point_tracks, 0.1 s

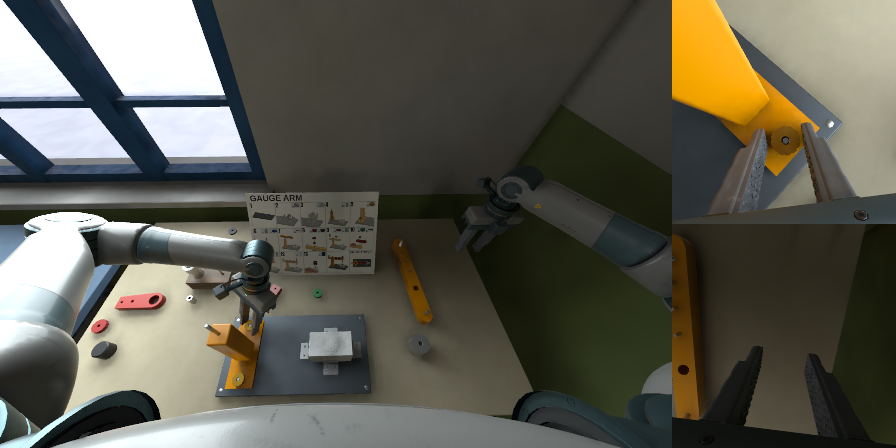R 420 74 712, 0 64 77, 100 -2 1, 46. L -254 298 659, -26 83 49, -79 -48 40, 38. Base. Head 0 50. Camera 735, 0 -64 -77
0: (486.7, 221.9, 0.620)
1: (457.0, 246.5, 0.712)
2: (477.5, 246.1, 0.712)
10: (251.8, 296.7, 0.601)
11: (242.5, 317.8, 0.671)
12: (254.9, 330.6, 0.648)
base: (0.000, 0.000, 0.000)
head: (0.001, 0.871)

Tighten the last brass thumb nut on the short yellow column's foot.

0: (486.8, 221.9, 0.620)
1: (457.0, 246.5, 0.712)
2: (477.6, 246.1, 0.712)
10: (240.7, 292.8, 0.608)
11: (238.6, 324.2, 0.660)
12: (258.1, 324.1, 0.660)
head: (0.000, 0.871)
